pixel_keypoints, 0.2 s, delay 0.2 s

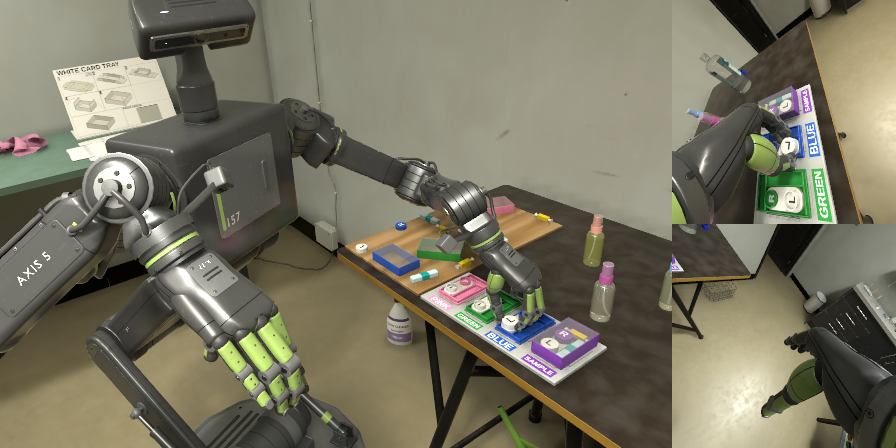R -88 152 552, 8 89 44, 84 17 -51, 96, tips 15 -12 123, 21 106 124, 4 106 125, -13 107 122, -28 104 102. L 311 167 933, 8 89 45, -79 -22 58, 21, tips 15 -28 124, 24 -64 126, 6 -64 125, -10 -40 61, -21 -40 55. Base. Camera 620, -8 -89 -44

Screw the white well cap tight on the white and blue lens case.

R396568501 L679552500671632499677645500t502482495i498511497m500506498r500499497l500500497
